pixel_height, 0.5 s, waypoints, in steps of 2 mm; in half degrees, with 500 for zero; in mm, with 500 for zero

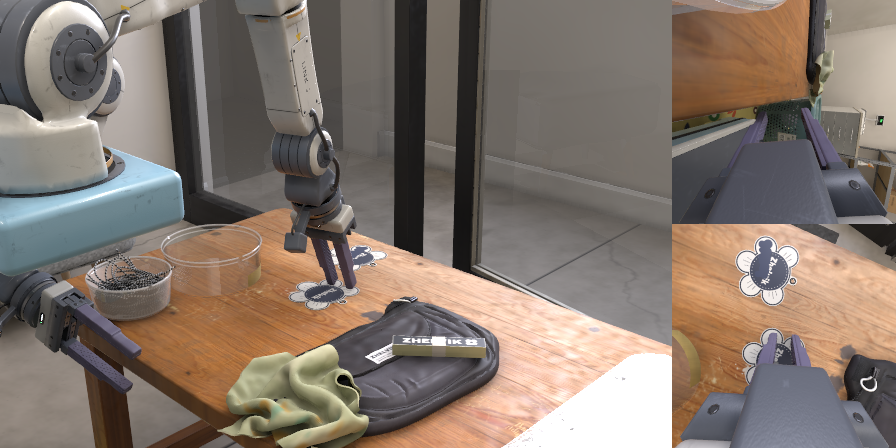R -5 553 1191, 19 92 35, 88 0 -48, 20. L -276 565 965, 80 38 -48, 32 -93 -19, 50. Camera 1018, -1 36 93, 100 2 0

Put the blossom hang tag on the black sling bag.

R301294232498493500500 L125366226
